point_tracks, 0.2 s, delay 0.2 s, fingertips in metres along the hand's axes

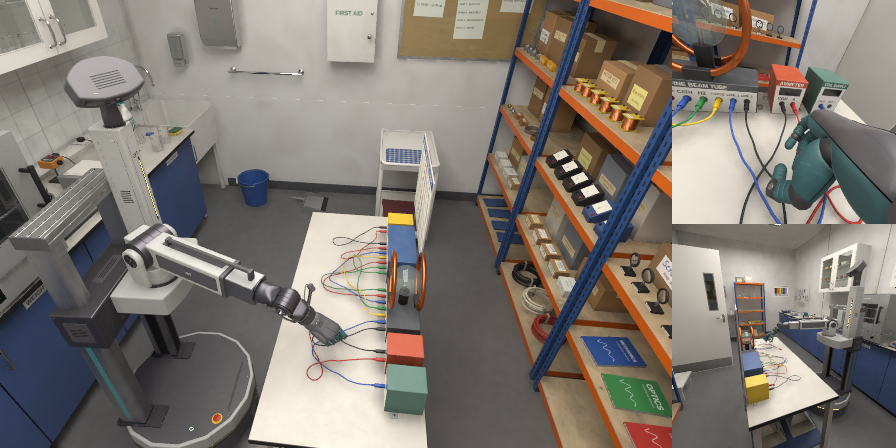R -3 374 1332, 25 53 81, 81 34 -48, 9, tips 18 28 104, 18 68 106, 7 36 87, -9 32 78, -19 32 70. Base. Camera 1152, 1 -81 -59
0: (324.5, 321.1, 1.235)
1: (330.7, 330.6, 1.339)
2: (337.6, 334.6, 1.325)
3 thumb: (0.018, 0.028, 0.104)
4 index: (0.018, 0.068, 0.106)
5 middle: (0.007, 0.036, 0.087)
6 ring: (-0.009, 0.032, 0.078)
7 little: (-0.019, 0.032, 0.070)
base: (0.000, 0.000, 0.000)

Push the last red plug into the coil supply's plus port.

0: (314.2, 313.4, 1.262)
1: (313.2, 323.0, 1.367)
2: (321.5, 323.7, 1.365)
3 thumb: (0.017, 0.027, 0.104)
4 index: (0.018, 0.068, 0.105)
5 middle: (0.007, 0.035, 0.086)
6 ring: (-0.009, 0.032, 0.077)
7 little: (-0.017, 0.032, 0.070)
